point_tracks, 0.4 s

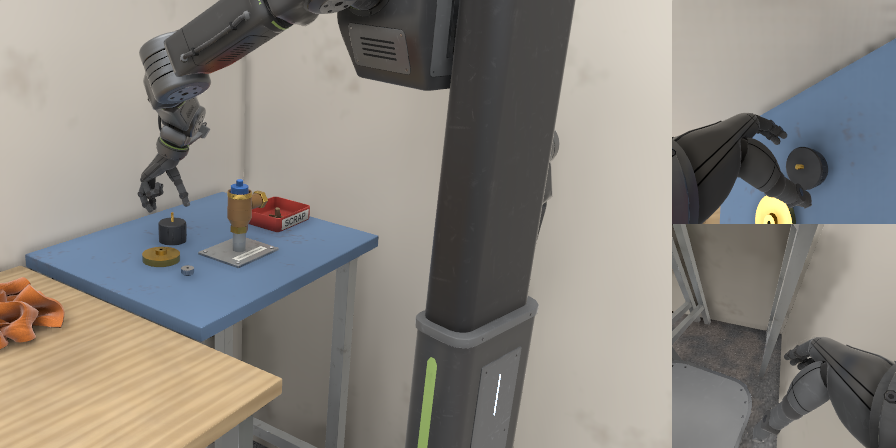R 244 263 1577, -26 96 2, -58 -18 80, 81, tips 13 -10 103, 18 89 104, 3 90 105, -11 90 102, -24 88 86. L -355 -43 1534, 20 94 26, 94 -11 -33, 72, tips 12 3 105, 20 -82 106, 5 -81 106, -8 -34 56, -18 -33 50. Base. Camera 1402, 6 -94 -34
0: (462.1, 290.8, 1.574)
1: (463.9, 351.3, 1.537)
2: (431.5, 336.8, 1.617)
3: (0.013, -0.010, 0.103)
4: (0.018, 0.089, 0.104)
5: (0.003, 0.090, 0.105)
6: (-0.011, 0.090, 0.102)
7: (-0.024, 0.088, 0.086)
10: (152.0, 147.6, 1.502)
11: (186.1, 200.1, 1.519)
12: (148.8, 205.1, 1.549)
13: (0.012, 0.003, 0.105)
14: (0.020, -0.082, 0.106)
15: (0.005, -0.081, 0.106)
16: (-0.008, -0.034, 0.056)
17: (-0.018, -0.033, 0.050)
base: (0.000, 0.000, 0.000)

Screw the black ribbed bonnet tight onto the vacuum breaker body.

0: (462.2, 290.8, 1.573)
1: (464.0, 351.3, 1.536)
2: (431.5, 336.8, 1.616)
10: (151.2, 151.9, 1.506)
11: (185.1, 204.3, 1.522)
12: (147.5, 209.3, 1.552)
17: (-0.017, -0.033, 0.050)
